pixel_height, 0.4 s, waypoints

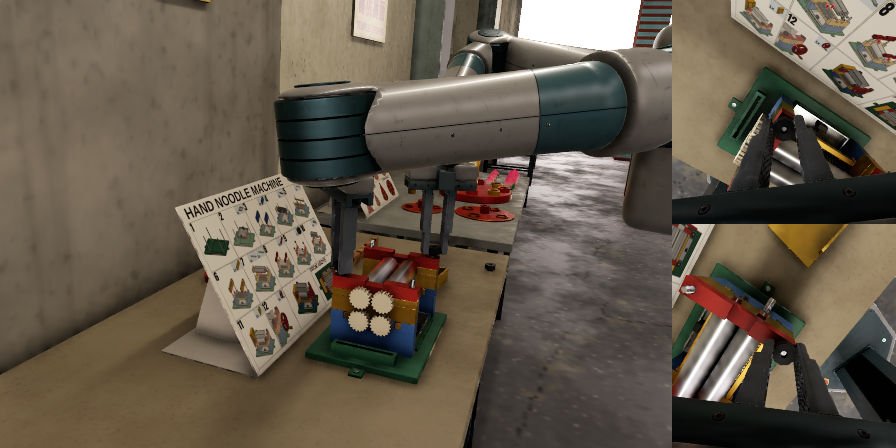R 208 322 1017, 0 100 0, 100 0 8, 25. L 25 322 900, 0 100 0, -35 0 94, 25. Base. Camera 483, 1 27 96, 100 -5 0

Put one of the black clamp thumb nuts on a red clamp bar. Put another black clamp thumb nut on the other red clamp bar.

R433246160501617501475 L341262161500608500491 B500500499
